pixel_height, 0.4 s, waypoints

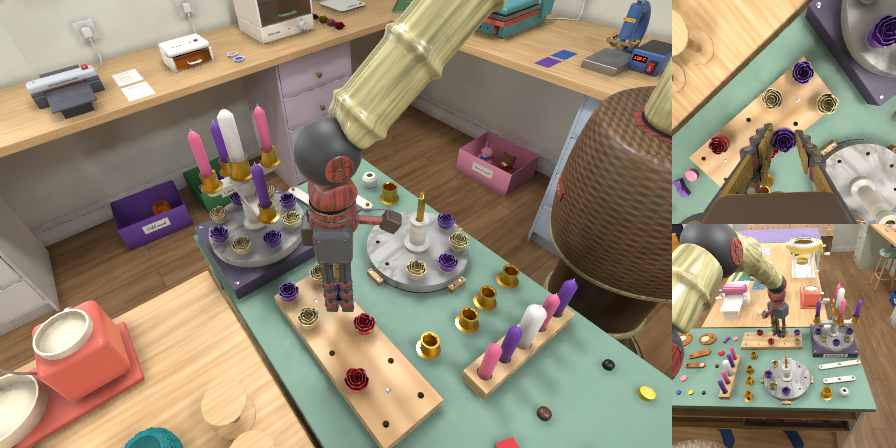R -31 542 390, -1 100 -1, 5 1 100, 34. Camera 639, -5 70 71, 100 7 0

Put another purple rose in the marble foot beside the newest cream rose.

R374249094501500499494
